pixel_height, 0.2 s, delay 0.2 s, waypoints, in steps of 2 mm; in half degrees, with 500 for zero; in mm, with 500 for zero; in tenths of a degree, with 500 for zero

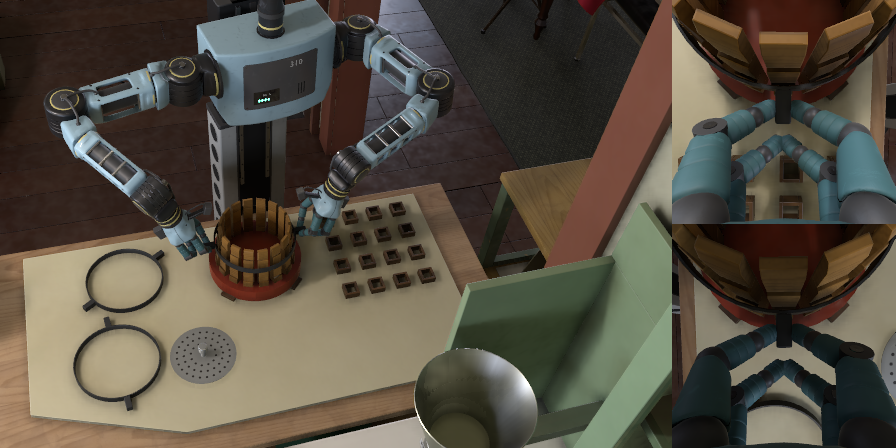R -213 1480 1177, 40 91 11, 27 0 -96, 6, tips 19 -11 129, 19 11 130, -19 4 129, -19 -5 129. L 39 1481 1251, -40 91 -12, -28 0 96, 6, tips 19 10 129, 19 -12 130, -19 -6 130, -19 3 130. Base. Camera 2455, 5 76 65, 100 -7 0

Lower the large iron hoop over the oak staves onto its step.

R199250482500500499494t500526484i499459467m500464469r500537468 L307231482500500501494t500474484i500539469m500538467r500462465 B500499500
